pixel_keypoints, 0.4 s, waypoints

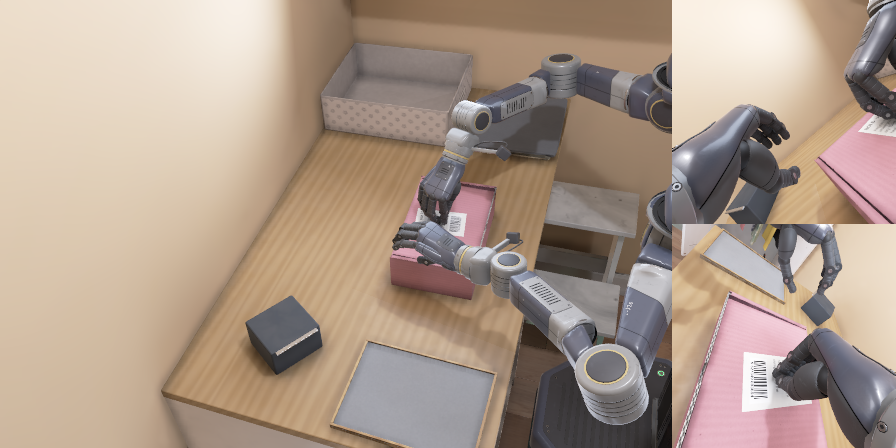R 246 -14 1588, 3 77 64, -64 51 -58, 0, tips 13 44 123, 22 49 125, 4 50 125, -12 51 121, -27 53 109. L 163 51 1446, -47 27 84, 61 79 9, 41, tips 15 -19 124, 21 -75 125, 4 -75 125, -13 -76 122, -28 -77 110. Base. Camera 2009, -9 -72 -69

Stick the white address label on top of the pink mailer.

R624423490622483490618490490t503509497i499495498m501497499r500500500l500500500 L585526483567565487549525491t500500500i500500500m500499500r500500500l500500500 B500500500
